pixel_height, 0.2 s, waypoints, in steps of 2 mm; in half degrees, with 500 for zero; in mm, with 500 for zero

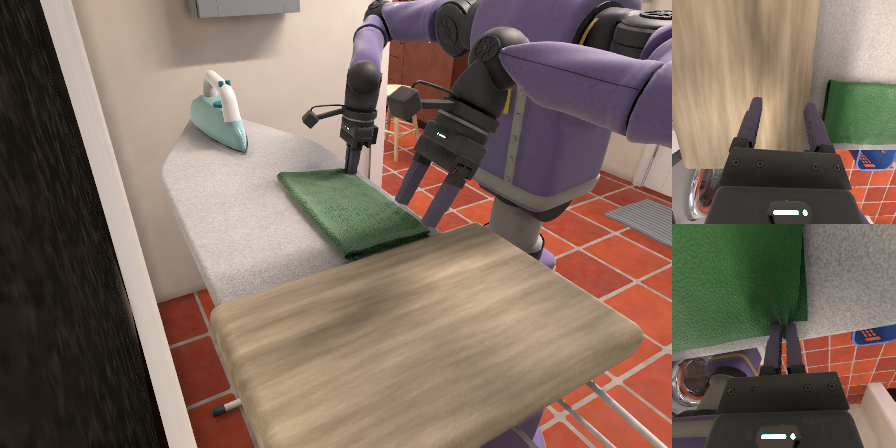R 30 377 838, -13 99 -6, -38 0 92, 6. L 97 255 458, -43 88 -19, -41 0 91, 48. Camera 1273, 0 52 85, 100 0 0

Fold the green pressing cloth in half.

R350166448500500500501 L417204509
